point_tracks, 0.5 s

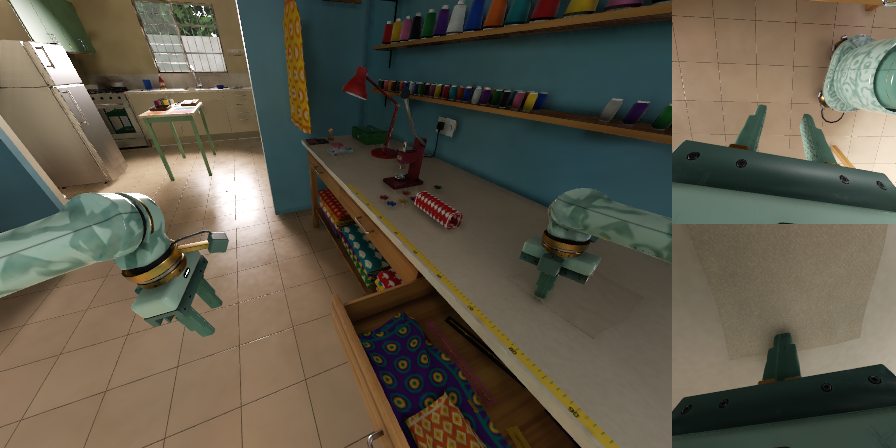R 486 159 528, 9 88 46, 53 35 -78, 0. L -224 162 399, 21 77 60, 17 57 -80, 44. Base. Head -10 35. Camera 588, 0 -82 -57
0: (559.8, 247.8, 0.473)
1: (536.0, 287.9, 0.535)
2: (546.5, 292.8, 0.520)
10: (164.1, 270.4, 0.327)
11: (203.7, 331.4, 0.373)
12: (213.7, 298.8, 0.424)
base: (0.000, 0.000, 0.000)
head: (-0.174, 0.612)

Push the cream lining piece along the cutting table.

0: (534.6, 246.6, 0.483)
1: (513.7, 286.1, 0.545)
2: (523.0, 291.1, 0.529)
10: (164.8, 270.2, 0.328)
11: (204.2, 331.1, 0.374)
12: (214.1, 298.7, 0.425)
head: (-0.176, 0.612)
